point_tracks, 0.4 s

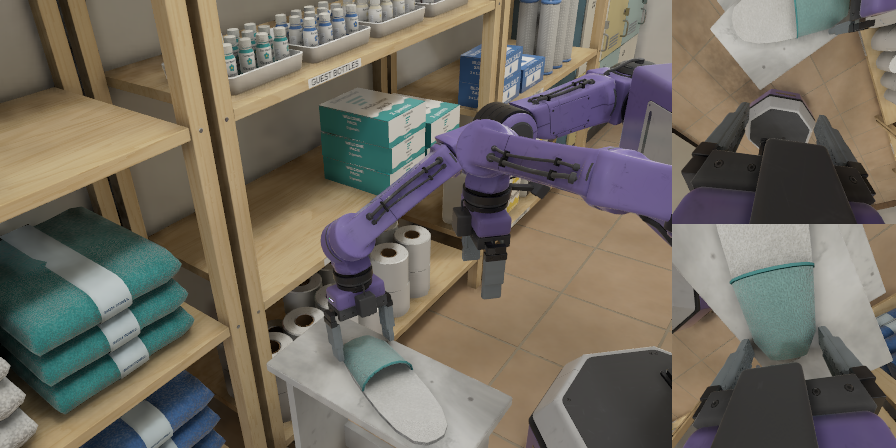R 50 217 1103, 14 92 37, -89 28 -36, 94. L 230 75 953, 6 86 51, -10 -51 86, 94. Camera 1282, -6 -86 -51
0: (353.8, 283.7, 1.058)
1: (389.0, 330.4, 1.123)
2: (334.9, 352.3, 1.083)
10: (484.6, 204.1, 0.891)
11: (469.4, 250.5, 1.002)
12: (491.2, 291.7, 0.904)

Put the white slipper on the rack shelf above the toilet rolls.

0: (354.2, 289.0, 1.064)
1: (389.0, 335.3, 1.129)
2: (335.2, 357.0, 1.089)
10: (484.6, 204.1, 0.891)
11: (469.4, 250.5, 1.002)
12: (491.3, 291.7, 0.904)
